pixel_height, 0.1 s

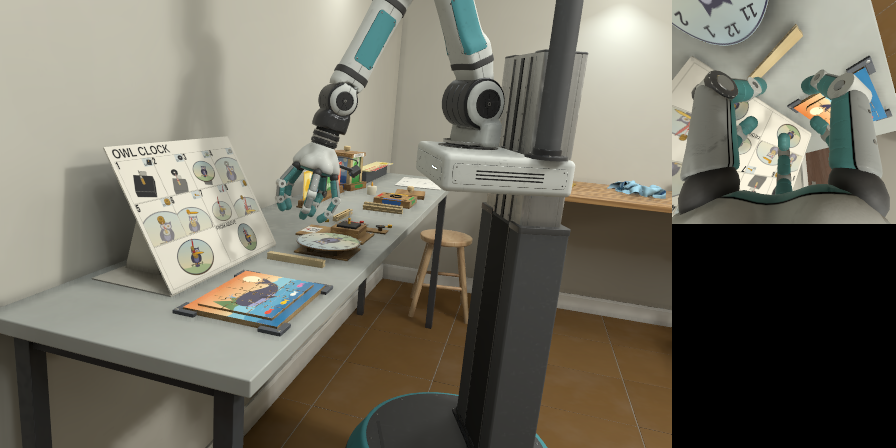R -60 255 1191, -26 96 -11, -44 -22 -87, 74, tips 0 -45 147, 43 -14 147, 26 36 147, -27 37 147, -43 -14 147. Base. Camera 388, 1 23 97, 100 -6 0

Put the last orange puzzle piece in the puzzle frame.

R306204139500503499499t500500500i500500500m500499500r500500500l500500500 B500500500
